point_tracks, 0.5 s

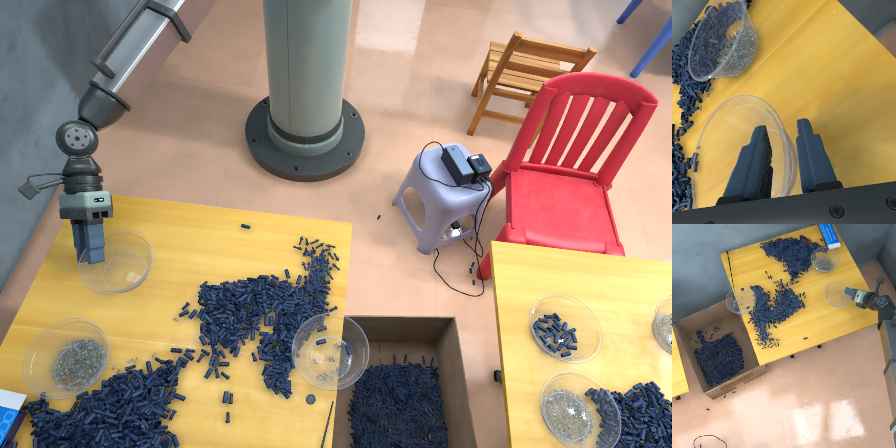R -468 61 860, 4 99 13, -85 -3 53, 26. Camera 1377, 7 -53 -84
0: (82.8, 192.2, 0.845)
1: (96.4, 256.0, 0.848)
2: (83.1, 254.3, 0.872)

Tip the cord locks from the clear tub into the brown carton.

0: (80.8, 177.8, 0.841)
1: (95.5, 242.0, 0.843)
2: (80.3, 240.5, 0.870)
